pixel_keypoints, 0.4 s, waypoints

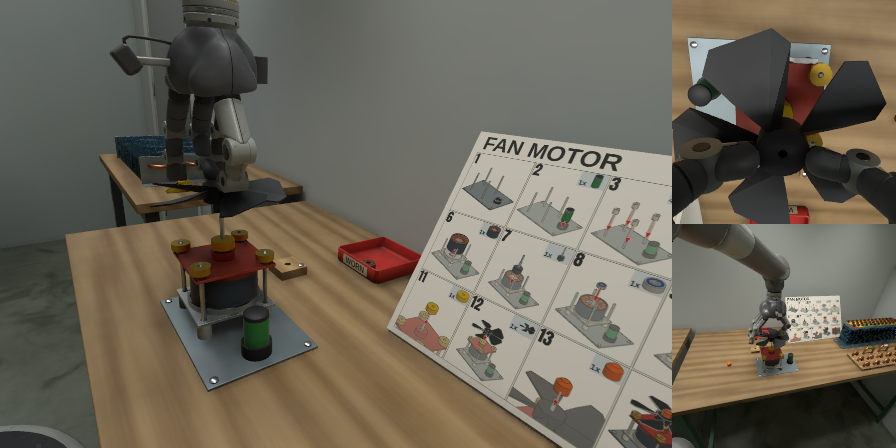R -149 -53 487, -7 93 36, -58 -33 75, 31, tips 0 -29 158, 30 94 176, 0 25 161, -30 95 177. Camera 1111, 5 -94 -33

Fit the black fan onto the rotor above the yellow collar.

R379293503389447514379437491t500511495i500500500m500483492r500500500
